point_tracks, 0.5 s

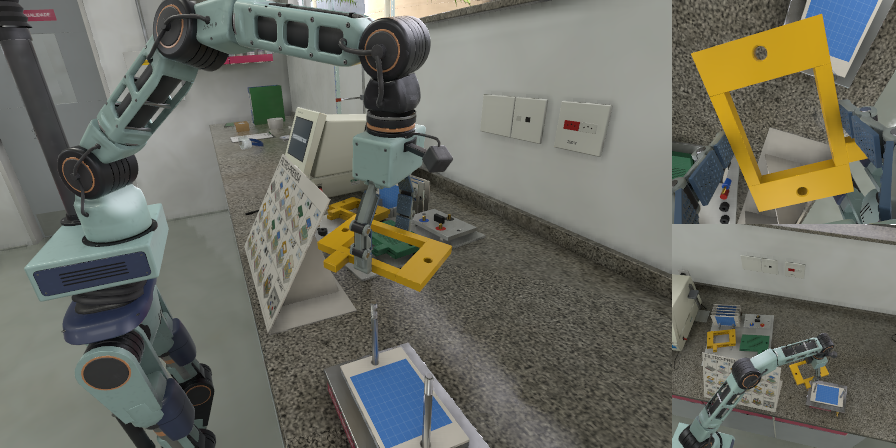R 76 32 579, 2 86 52, -60 42 -67, 109. Base. Camera 498, -7 -91 -41
0: (387.1, 172.9, 0.517)
1: (402.9, 226.1, 0.622)
2: (360.4, 264.1, 0.536)
base: (0.000, 0.000, 0.000)

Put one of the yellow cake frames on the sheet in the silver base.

0: (335.9, 223.2, 0.436)
1: (378.9, 291.5, 0.509)
2: (298.5, 318.7, 0.467)
